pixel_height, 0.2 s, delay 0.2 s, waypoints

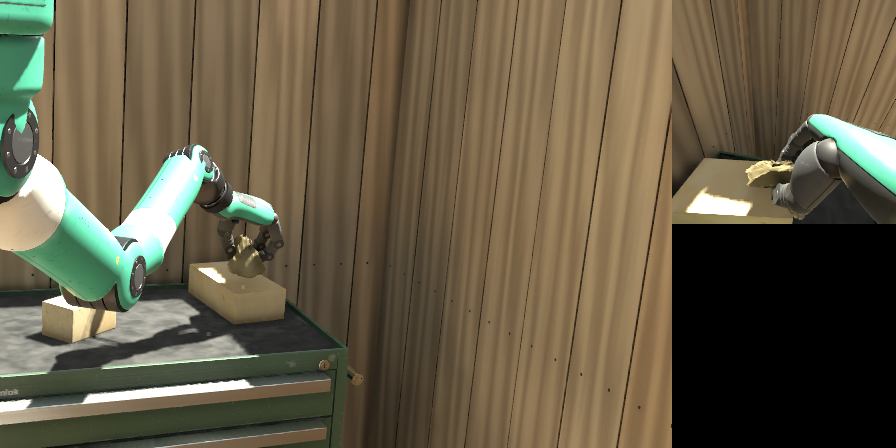R -141 439 1729, -6 88 47, 95 -10 31, 28, tips 21 31 153, 30 76 154, 6 82 155. Camera 582, 2 21 98, 100 -8 0

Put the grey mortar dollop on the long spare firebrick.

R236246134501484500485t501510498i500495498m500496499
